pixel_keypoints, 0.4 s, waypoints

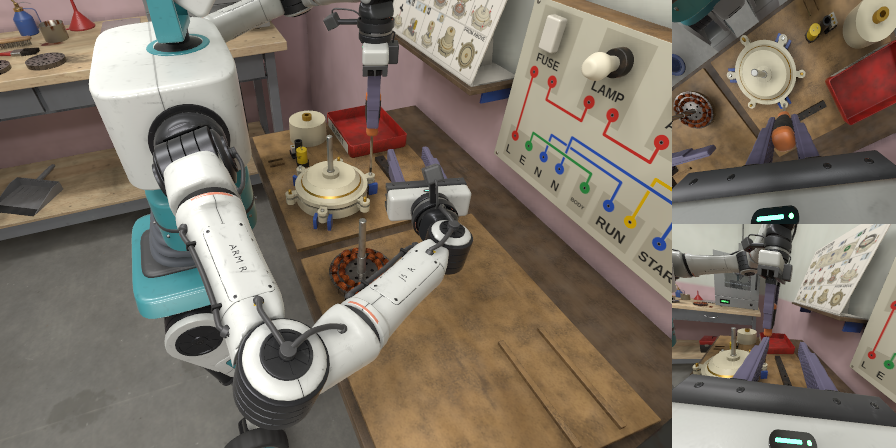R 138 -128 793, -7 -62 78, 100 -7 3, 55. L 80 -230 908, 3 74 67, 6 -67 74, 29. Base. Camera 649, -2 -74 -67

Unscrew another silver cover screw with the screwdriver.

R586451500 L537260501535339490535345513 B500500500
